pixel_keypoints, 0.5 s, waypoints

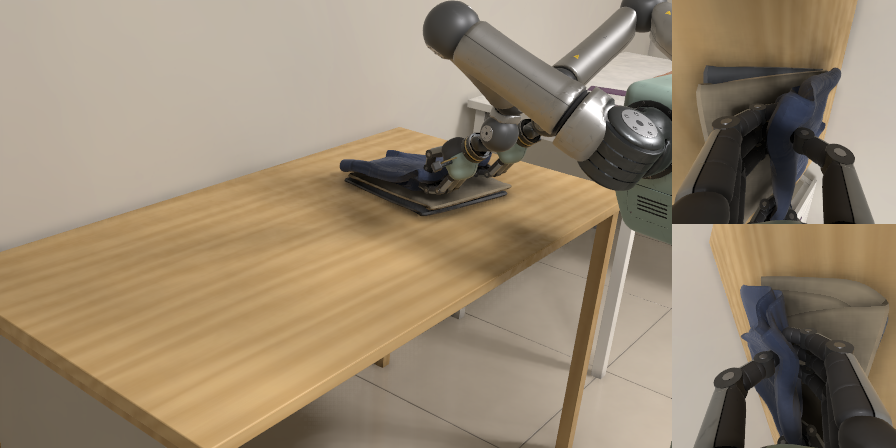R 335 -145 2045, -54 35 77, 38 91 -15, 4, tips 0 -8 142, 23 7 144, 0 14 146, -23 9 145. L 209 -103 1938, -52 35 78, -38 -91 15, 4, tips 0 8 142, 23 -9 145, 0 -14 146, -23 -9 145. Base. Camera 721, 6 -92 -39

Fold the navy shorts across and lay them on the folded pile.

R680387497643412497646422497t500521487i500491496m500484494r500489495 L631410497595435497598445497t500480488i500511495m500515493r500511495 B500500500
